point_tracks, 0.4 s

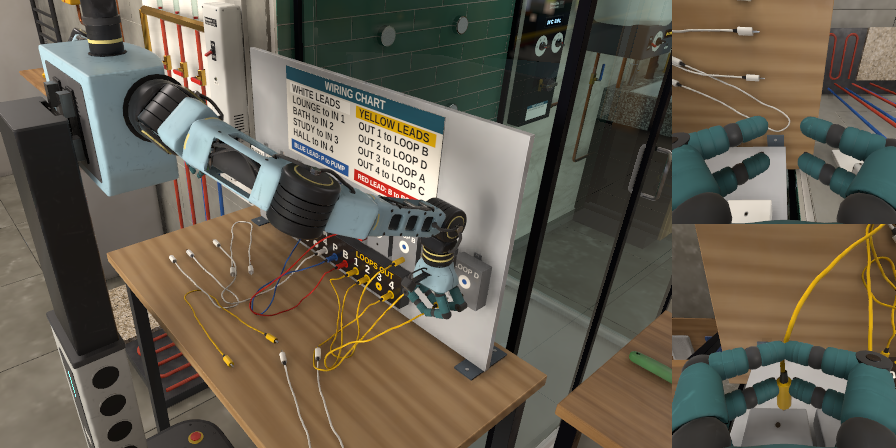R 194 183 1108, 0 86 51, -65 -38 65, 0, tips 19 -4 108, 19 6 108, -19 11 107, -19 -11 107. L -402 -144 1647, 2 86 51, -62 -39 68, 24, tips 19 20 109, 19 -20 109, -19 -20 109, -19 20 109. Base. Camera 884, 1 -87 -49
0: (435.9, 264.2, 1.048)
1: (434.3, 315.3, 1.102)
2: (426.8, 310.5, 1.115)
3: (0.019, -0.004, 0.108)
4: (0.019, 0.006, 0.108)
5: (-0.019, 0.011, 0.107)
6: (-0.019, -0.011, 0.107)
10: (196.0, 138.1, 1.586)
11: (198.6, 173.0, 1.662)
12: (205.2, 177.9, 1.633)
13: (0.019, 0.020, 0.109)
14: (0.019, -0.020, 0.109)
15: (-0.019, -0.020, 0.109)
16: (-0.019, 0.020, 0.109)
base: (0.000, 0.000, 0.000)

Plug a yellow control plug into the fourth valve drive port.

0: (446.4, 263.7, 1.063)
1: (444.8, 314.8, 1.115)
2: (437.4, 310.1, 1.128)
3: (0.019, 0.007, 0.097)
4: (0.019, -0.011, 0.091)
5: (-0.019, -0.006, 0.092)
6: (-0.019, 0.006, 0.092)
10: (196.1, 138.2, 1.587)
11: (198.7, 173.1, 1.663)
12: (205.2, 177.9, 1.633)
14: (0.019, -0.021, 0.109)
